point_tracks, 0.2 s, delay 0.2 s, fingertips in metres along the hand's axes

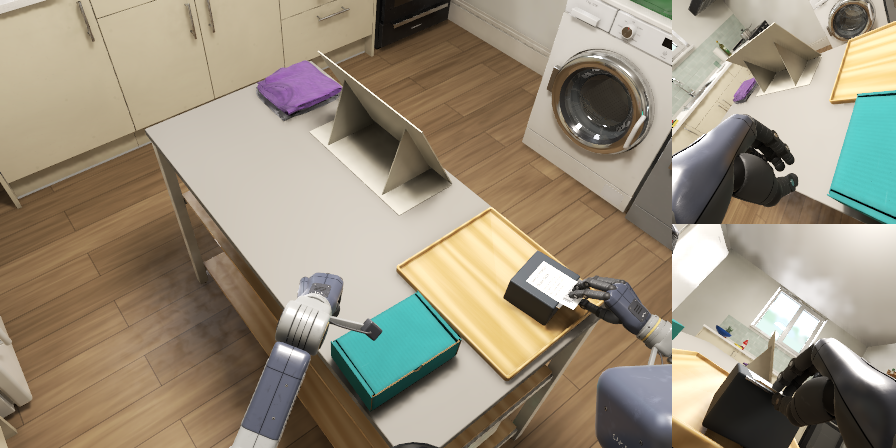R 520 157 1209, -61 -11 78, -38 -83 -41, 0, tips 15 40 124, 21 54 126, 4 54 125, -12 52 122, -28 50 109. L -9 165 1068, 3 51 86, -18 85 -50, 10, tips 15 -34 124, 21 -59 125, 4 -59 125, -13 -60 122, -28 -62 109. Base. Camera 1111, 0 -65 -76
0: (633.0, 308.3, 1.115)
1: (576.9, 299.2, 1.213)
2: (575.0, 292.1, 1.205)
3 thumb: (0.015, 0.040, 0.124)
4 index: (0.021, 0.054, 0.126)
5 middle: (0.004, 0.054, 0.125)
6 ring: (-0.012, 0.052, 0.122)
7 little: (-0.028, 0.050, 0.109)
10: (327.8, 283.6, 0.964)
11: (328.9, 317.0, 1.060)
12: (331.7, 302.6, 1.075)
13 thumb: (0.015, -0.034, 0.124)
14 index: (0.021, -0.059, 0.125)
15 middle: (0.004, -0.059, 0.125)
16 ring: (-0.013, -0.060, 0.122)
17 little: (-0.028, -0.062, 0.109)
base: (0.000, 0.000, 0.000)

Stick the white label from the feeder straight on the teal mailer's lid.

0: (645.7, 306.5, 1.090)
1: (587.3, 297.6, 1.188)
2: (585.4, 290.3, 1.180)
3 thumb: (0.016, 0.050, 0.120)
4 index: (0.020, 0.047, 0.123)
5 middle: (0.004, 0.051, 0.124)
6 ring: (-0.012, 0.048, 0.121)
10: (328.2, 283.7, 0.964)
11: (329.2, 317.0, 1.060)
12: (332.0, 302.8, 1.074)
14 index: (0.021, -0.060, 0.125)
